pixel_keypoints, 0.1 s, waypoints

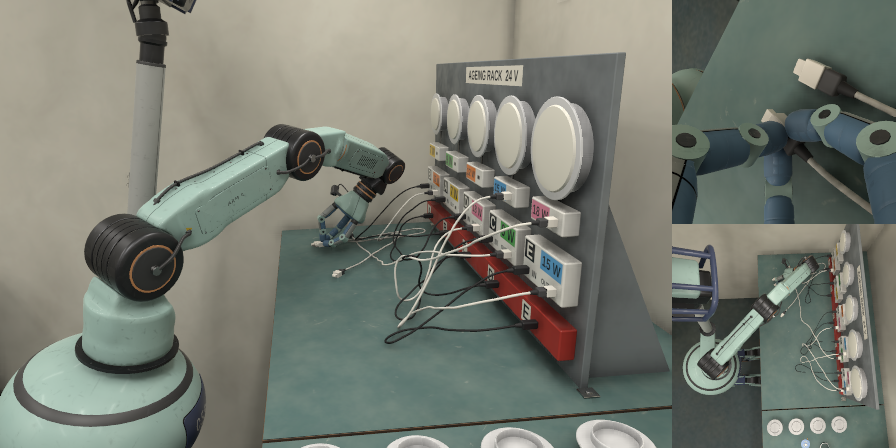R -29 43 1348, -63 77 11, 76 57 31, 5, tips 0 -7 141, 12 3 143, -12 3 143. Base. Camera 1252, -4 -96 -29

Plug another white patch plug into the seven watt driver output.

R518461497487511498492517496t500502499i483497490m518497490 B500499500
